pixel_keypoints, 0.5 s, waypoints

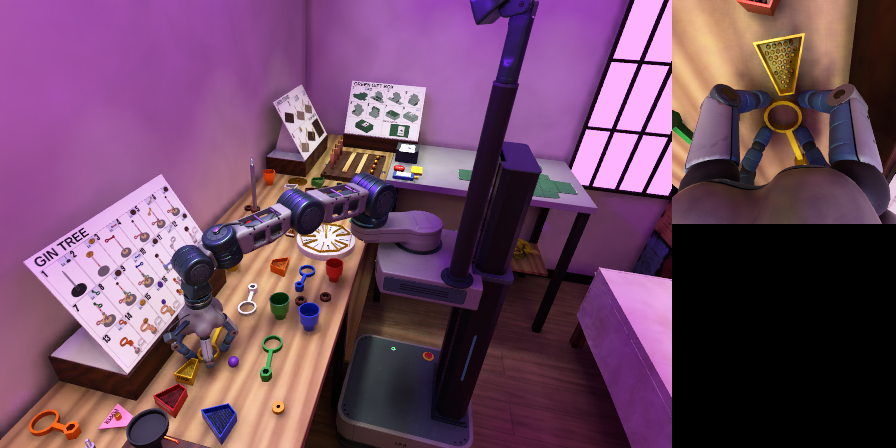R -318 312 981, -5 86 51, -37 -49 79, 56, tips 0 -37 158, 38 0 158, 0 38 158, -39 0 157. Base. Camera 802, 4 -86 -51

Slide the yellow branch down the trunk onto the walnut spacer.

R365632501373697512371675490t500526489i463500483m500462482r538500483 B500500500
